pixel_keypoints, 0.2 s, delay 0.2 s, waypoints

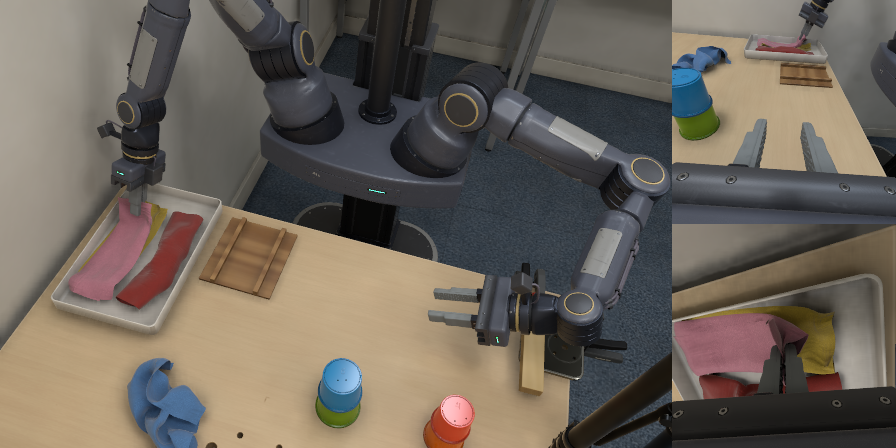R -410 -33 1220, -21 82 53, 37 -43 82, 3. L 176 139 1013, -91 -3 41, 31 -71 63, 36. Base. Camera 988, 6 -64 -76

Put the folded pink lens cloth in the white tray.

R309398517303478513312470517 L672629500 B500499500
